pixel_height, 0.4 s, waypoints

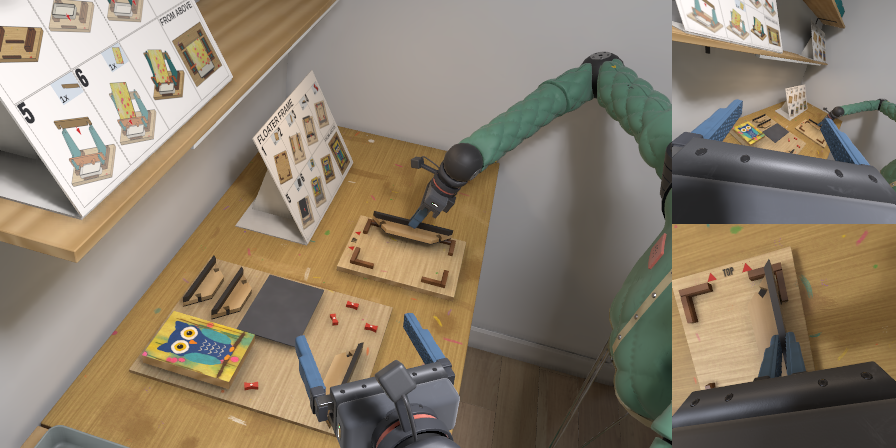R 289 942 1295, -37 92 10, 28 0 96, 8. L 73 500 471, -30 7 95, 95 -6 31, 110. Base. Camera 1008, 6 60 80, 100 -10 0

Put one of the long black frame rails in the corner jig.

R415220066500501500492 L357338508500500500500 B500500500
